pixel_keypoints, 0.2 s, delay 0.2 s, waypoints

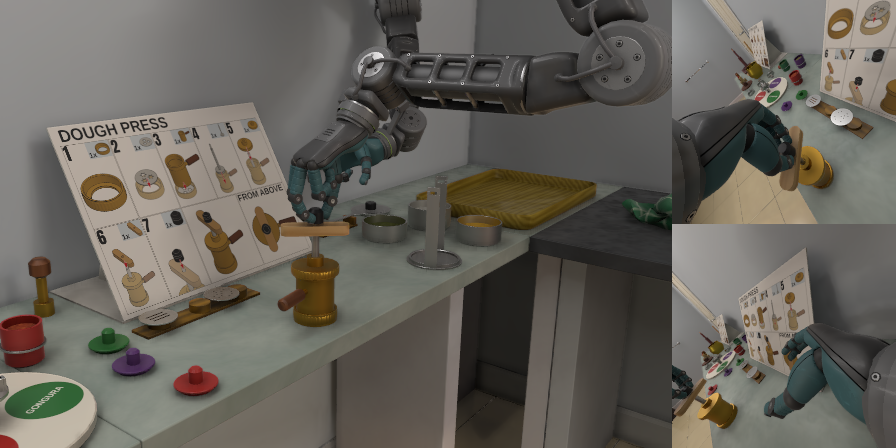R 6 -87 1386, -20 66 -73, -98 -6 21, 80, tips 15 -1 124, 23 94 125, 7 95 125, -10 40 66. L -29 -18 1083, -2 96 26, 81 -14 58, 16, tips 14 -32 124, 24 -63 125, 6 -63 125, -10 -43 55. Base. Camera 1215, 1 -96 -28

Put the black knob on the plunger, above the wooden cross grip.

R512377500526432501478429499t500500500i500501500m500500500r500500500 L481365500486483496474485505t502480493i498510497m500509496r500500500 B500500500
